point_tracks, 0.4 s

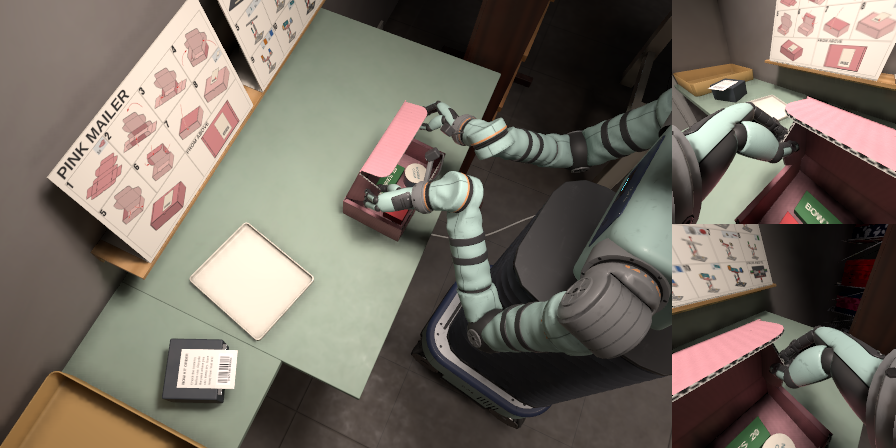R 184 -227 1218, -72 21 66, 9 -92 39, 0, tips 18 37 102, 17 49 105, 3 45 103. L 79 -70 1149, -40 -27 87, 84 -48 24, 0, tips 17 -35 104, 17 -47 106, 5 -45 105. Base. Camera 1178, 1 -40 -92
0: (461.7, 104.9, 1.139)
1: (415.3, 127.2, 1.214)
2: (415.6, 119.8, 1.222)
3: (0.018, 0.037, 0.102)
4: (0.017, 0.049, 0.105)
5: (0.003, 0.045, 0.103)
10: (400.3, 203.9, 1.044)
11: (375.6, 188.2, 1.151)
12: (367.9, 192.6, 1.146)
13: (0.017, -0.035, 0.104)
14: (0.017, -0.047, 0.106)
15: (0.005, -0.045, 0.105)
base: (0.000, 0.000, 0.000)

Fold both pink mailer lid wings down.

0: (463.3, 110.8, 1.153)
1: (417.6, 133.9, 1.226)
2: (417.6, 126.6, 1.234)
3: (0.014, 0.056, 0.091)
4: (0.016, 0.031, 0.097)
5: (0.003, 0.043, 0.102)
10: (406.8, 207.8, 1.058)
11: (382.5, 191.7, 1.165)
12: (374.9, 196.1, 1.161)
13: (0.017, -0.060, 0.091)
14: (0.016, -0.025, 0.095)
15: (0.004, -0.037, 0.100)
